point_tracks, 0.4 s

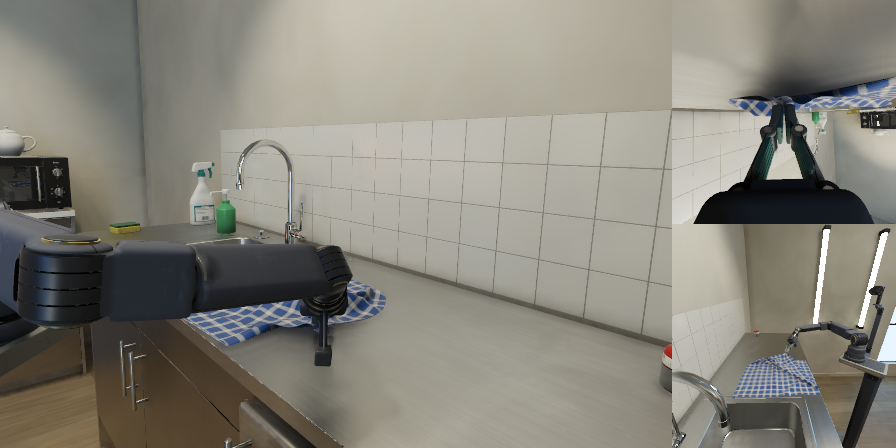R -30 160 795, -9 44 89, -100 0 -10, 2. Camera 1247, 2 -99 -17
0: (322.6, 293.2, 0.688)
1: (324.4, 313.9, 0.796)
2: (312.0, 314.1, 0.794)

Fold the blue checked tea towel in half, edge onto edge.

0: (319.8, 271.5, 0.705)
1: (323.0, 303.3, 0.805)
2: (311.7, 303.8, 0.803)
